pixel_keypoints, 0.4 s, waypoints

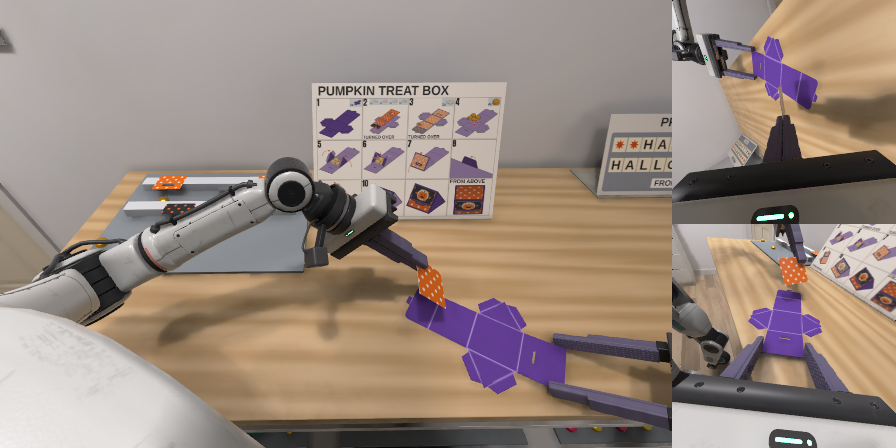R 345 215 475, -73 9 68, 51 -58 63, 75. L 140 64 529, 78 45 43, -62 49 62, 0. Base. Head 31 43. Camera 499, 0 -73 -68

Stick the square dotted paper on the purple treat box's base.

R837738500721748503724672497 L628533482660617440672614434 B500500500 E500500
